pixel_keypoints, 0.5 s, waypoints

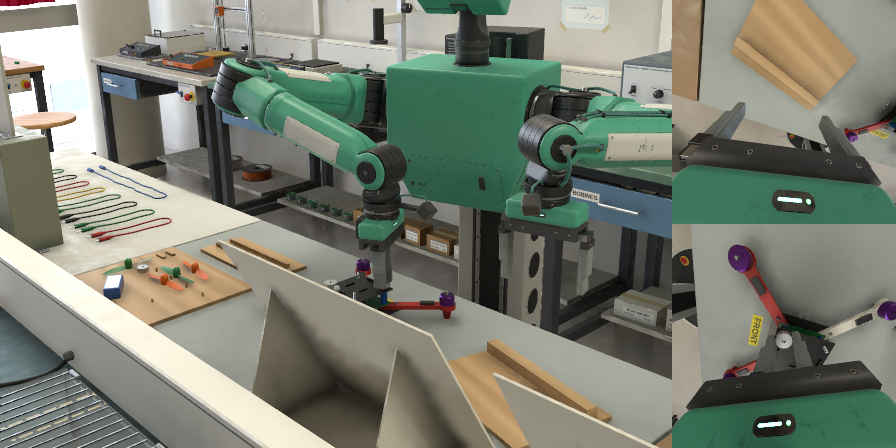R 85 98 1523, 4 94 33, -40 32 -86, 24. L 313 80 1270, 4 94 33, -79 -17 58, 110. Base. Camera 680, -4 -94 -33

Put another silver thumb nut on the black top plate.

R544487500551571505540589496 L708465500
